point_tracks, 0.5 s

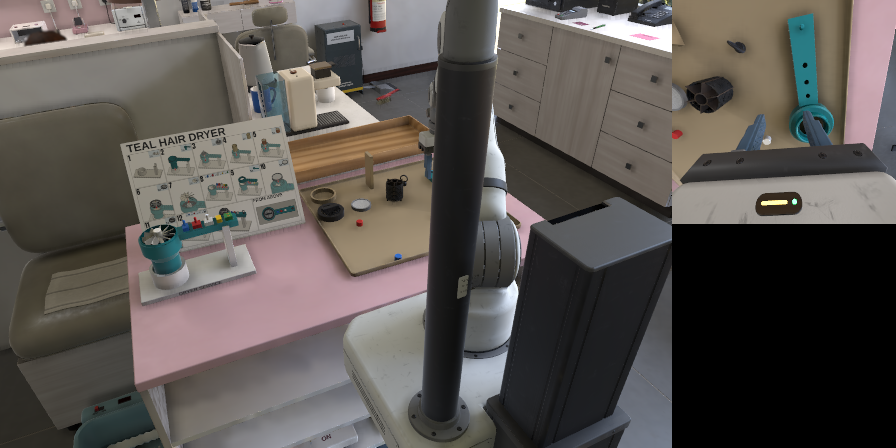R 289 -147 1407, 6 84 55, 96 -19 19, 54. Base. Camera 771, -6 -83 -56
0: (440.3, 130.9, 1.341)
1: (425.7, 173.1, 1.400)
2: (449.9, 168.6, 1.414)
base: (0.000, 0.000, 0.000)

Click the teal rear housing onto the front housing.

0: (453.8, 134.6, 1.368)
1: (439.6, 176.3, 1.424)
2: (462.2, 170.8, 1.443)
